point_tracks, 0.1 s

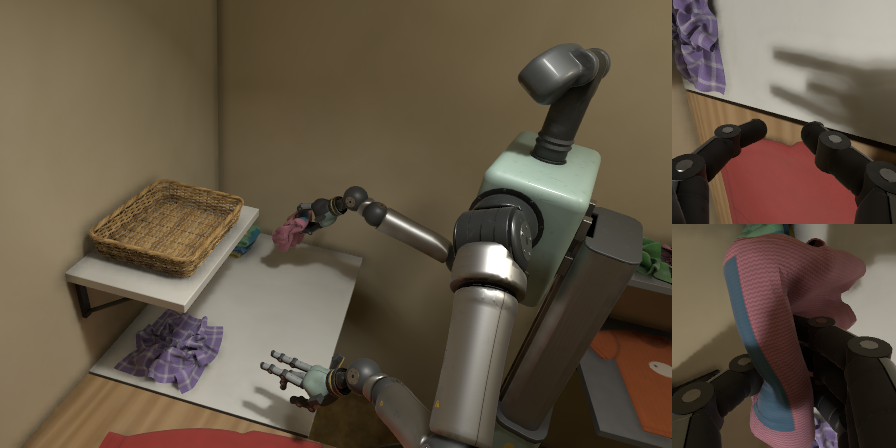R -119 -6 1490, -77 30 57, 51 82 26, 7, tips 0 -14 145, 23 7 147, 0 11 147, -23 7 147. L -110 409 1091, -73 36 58, 54 82 17, 24, tips 0 22 145, 23 -99 132, 0 -20 146, -23 -102 129. Base. Camera 1833, 13 -84 -53
0: (326.3, 209.7, 1.422)
1: (296.8, 217.8, 1.487)
2: (301.1, 224.4, 1.494)
3: (0.000, -0.014, 0.145)
4: (0.023, 0.007, 0.147)
5: (0.000, 0.011, 0.147)
6: (-0.023, 0.007, 0.147)
10: (324.8, 384.1, 1.021)
11: (294.5, 398.6, 1.095)
12: (284.3, 384.8, 1.088)
13: (0.000, 0.022, 0.145)
14: (0.023, -0.099, 0.132)
15: (0.000, -0.020, 0.146)
16: (-0.023, -0.102, 0.129)
base: (0.000, 0.000, 0.000)

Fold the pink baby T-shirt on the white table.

0: (327.3, 209.5, 1.420)
1: (298.2, 218.4, 1.486)
2: (301.4, 223.4, 1.491)
3: (0.000, -0.011, 0.145)
4: (0.023, 0.007, 0.146)
5: (0.000, 0.008, 0.146)
6: (-0.023, 0.007, 0.146)
10: (325.9, 384.3, 1.020)
11: (295.5, 398.9, 1.093)
12: (285.3, 385.0, 1.086)
13: (0.000, 0.021, 0.145)
14: (0.023, -0.103, 0.128)
16: (-0.023, -0.103, 0.129)
